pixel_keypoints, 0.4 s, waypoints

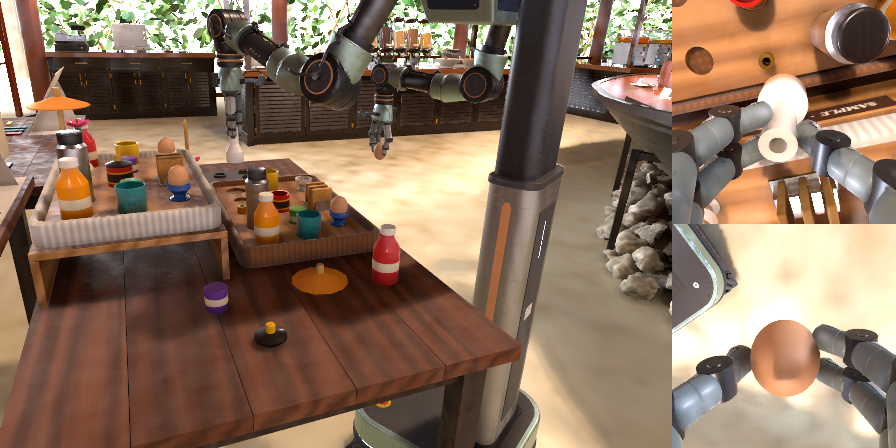R 146 -247 1641, -3 93 37, -37 -35 86, 35, tips 0 -27 145, 12 25 147, -12 26 147. L -247 -225 1202, -2 93 36, 11 36 -92, 13, tips 0 15 145, 12 -15 146, -12 -15 147. Base. Camera 1259, 3 -93 -37

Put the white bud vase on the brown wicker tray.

R545332500546389504540385496t500506498i500495499m500495499 L402336625404404627405401615t500496499i500503499m500504499 B500500500
